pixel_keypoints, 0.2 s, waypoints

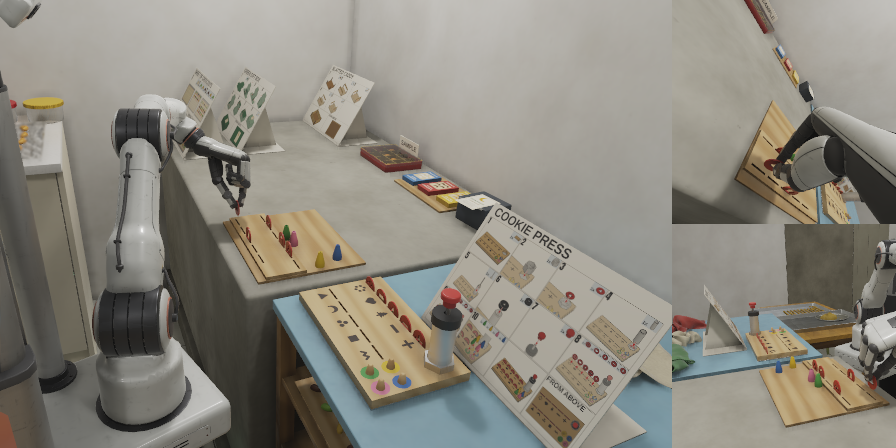R -280 -65 1516, 18 98 10, 94 -20 29, 0, tips 21 57 176, 24 76 178, 9 63 89, -14 60 80, -31 59 73. Base. Camera 1520, 6 -90 -44

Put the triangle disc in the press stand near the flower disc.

R394396491t501509497i501491497m500500500r500501500l501500500 B500500500
